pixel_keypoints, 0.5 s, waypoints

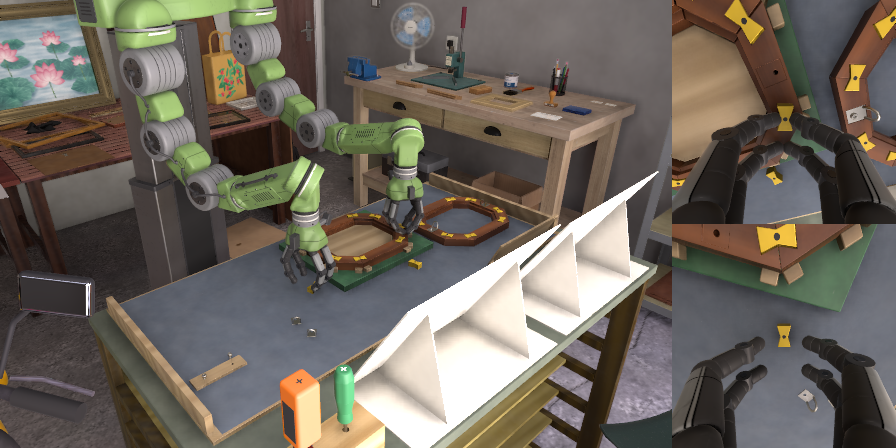R -64 126 1275, 2 89 46, 83 24 -50, 41, tips 19 -28 147, 18 28 147, -18 29 146, -18 -29 146. L 180 9 1469, 2 89 46, 95 -15 26, 8, tips 19 13 146, 18 -11 146, -18 -8 145, -18 7 145. Base. Camera 1633, -2 -89 -46

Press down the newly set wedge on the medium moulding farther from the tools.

R470512500461573501483586499t500500500i500500500m500500501r500500501 L567438498572498499560502497t500503500i500495500m500494502r500507501 B500500501
